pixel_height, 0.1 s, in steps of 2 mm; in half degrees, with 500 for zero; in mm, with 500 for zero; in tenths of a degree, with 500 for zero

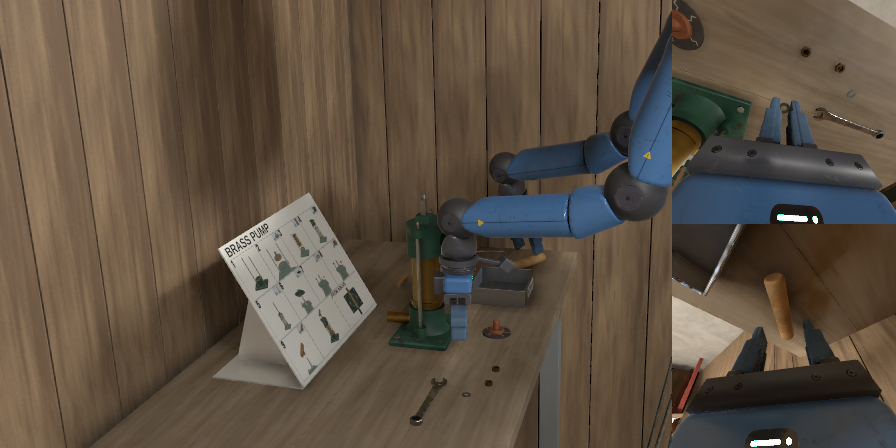R 435 649 1979, 29 94 19, -56 0 83, 52. L 195 647 1479, -1 100 1, -19 0 -98, 14. Base. Camera 1497, -2 27 96, 100 6 0

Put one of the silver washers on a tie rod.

R527245424 L451302450500501501493 B500500500
